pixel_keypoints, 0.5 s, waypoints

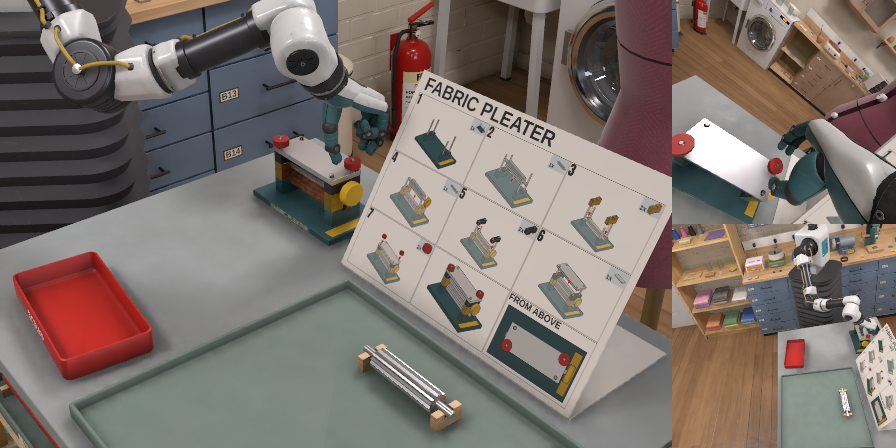R 24 -111 1444, 0 85 52, 78 -33 53, 42, tips 15 18 124, 24 75 125, 6 75 125, -10 40 66, -22 39 60. Base. Camera 786, 0 -85 -52

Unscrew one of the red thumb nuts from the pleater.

R515286504497407503531388504t500500500i500500500m500500500r500500500l501500499 B500500500
